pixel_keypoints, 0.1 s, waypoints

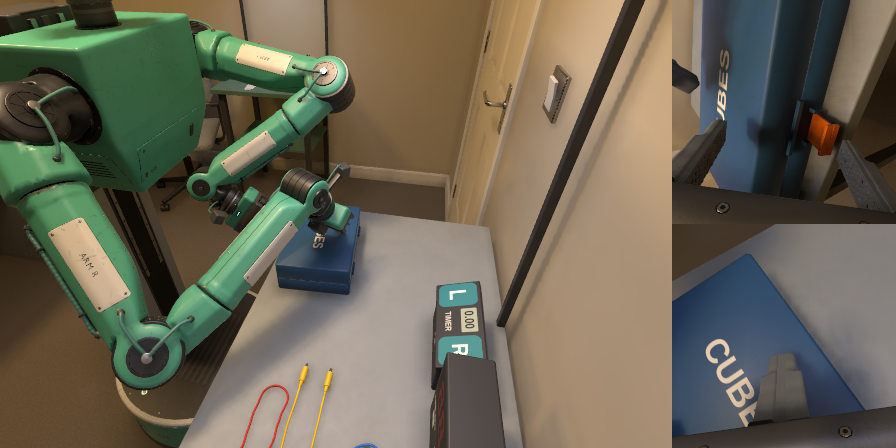R 7 10 889, 32 35 88, 83 33 -44, 0. L -146 19 938, 79 55 28, -60 57 56, 96. Base. Camera 660, -1 -79 -61

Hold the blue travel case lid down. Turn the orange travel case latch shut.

R484476504498502505507509502 L401473503430530504454493504 B500500500
